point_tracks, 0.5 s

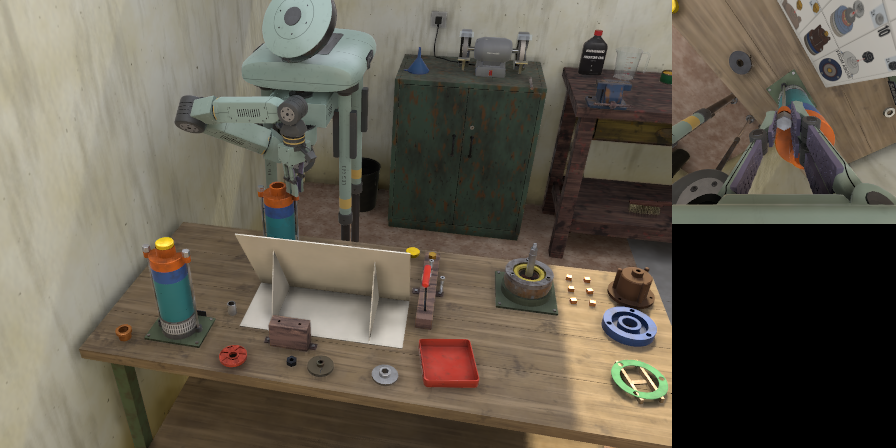R -120 -110 1781, 0 85 53, -73 36 -58, 18. Base. Camera 1142, 0 -85 -53
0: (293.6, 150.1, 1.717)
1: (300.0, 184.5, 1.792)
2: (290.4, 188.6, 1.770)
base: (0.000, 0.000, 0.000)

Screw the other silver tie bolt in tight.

0: (293.3, 150.1, 1.718)
1: (301.4, 183.4, 1.797)
2: (288.6, 189.5, 1.766)
